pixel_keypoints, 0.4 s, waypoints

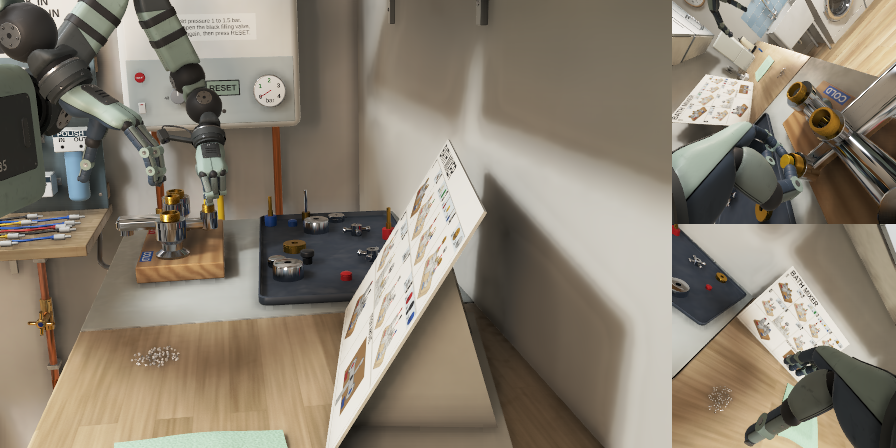R -270 -61 956, 2 97 26, 99 2 -14, 81, tips 13 -10 103, 18 89 104, 3 90 105, -11 90 102. L -239 -35 1435, 2 96 26, -27 -25 93, 5, tips 14 -26 90, 15 -50 91, 5 -37 55, -8 -35 49. Base. Camera 433, -2 -97 -26

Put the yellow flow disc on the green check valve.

R277282500 L369377500372470498374473502t500499500i500501500m500500500r500500499 B500500500
